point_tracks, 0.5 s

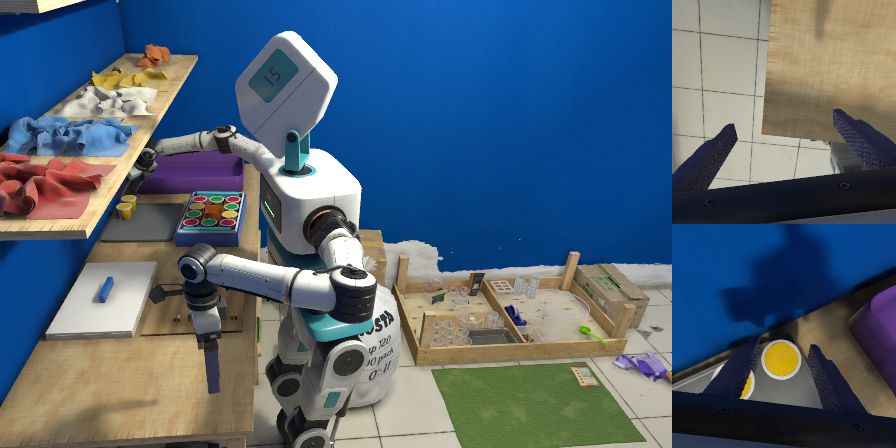R -824 -130 2007, -57 55 61, 47 -40 79, 65. L -275 302 1093, -5 88 47, -37 -45 81, 128. Base. Camera 956, 5 -88 -47
0: (136.5, 171.5, 1.934)
1: (117.8, 193.9, 1.973)
2: (134.8, 186.5, 2.041)
10: (203.4, 319.2, 1.037)
11: (202.1, 341.2, 1.153)
12: (213.5, 388.0, 1.033)
base: (0.000, 0.000, 0.000)

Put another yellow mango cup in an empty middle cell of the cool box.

0: (137.3, 177.5, 1.944)
1: (118.7, 199.7, 1.983)
2: (135.6, 192.1, 2.051)
